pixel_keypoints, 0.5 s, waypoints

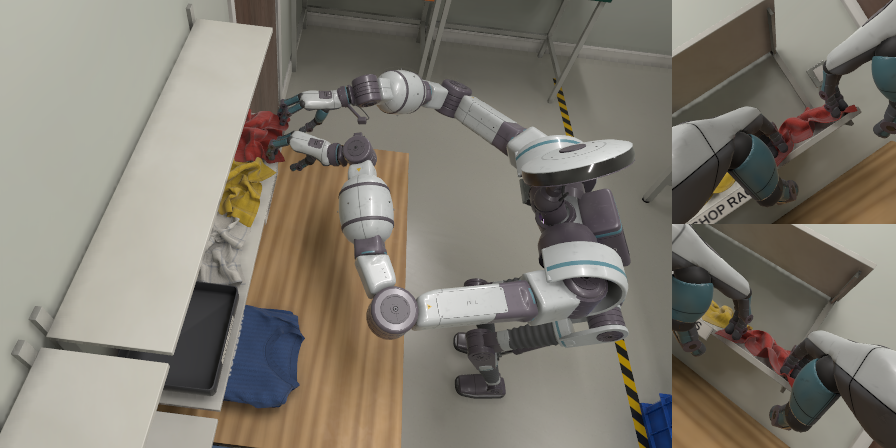R -133 -317 1598, -64 50 59, -76 -30 -57, 56, tips 22 21 153, 30 97 155, 6 99 154. L -152 -193 1505, -62 34 71, 75 52 40, 52, tips 22 -23 153, 30 -94 155, 5 -96 154. Base. Camera 2194, 7 -58 -81

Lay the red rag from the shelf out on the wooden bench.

R481314499467357497451345502t500505500i500492500m500493500 L475375500459411498444394502t500494500i500507500m500508500 B500500500
